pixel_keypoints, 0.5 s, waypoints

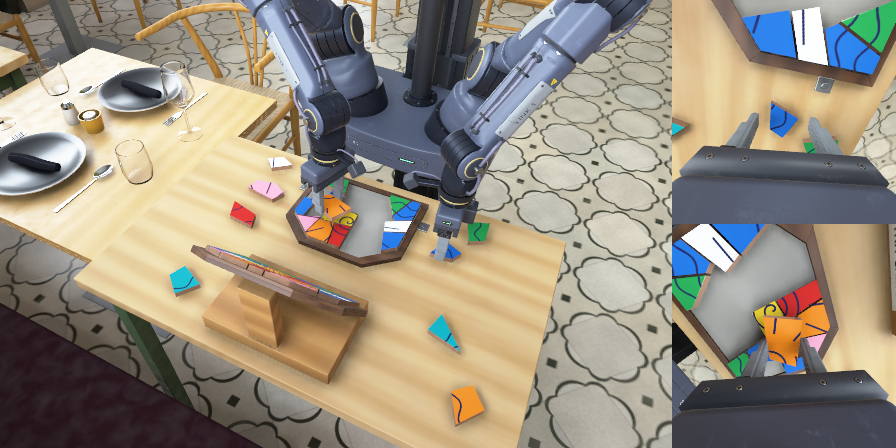R -15 -49 1054, 1 69 73, -71 52 -48, 45. L 224 34 1005, 0 69 73, 35 -68 64, 71. Base. Camera 789, -1 -69 -72

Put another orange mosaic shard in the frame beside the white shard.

R524425478523476483522503476 L617460501611500501602547501 B500500500
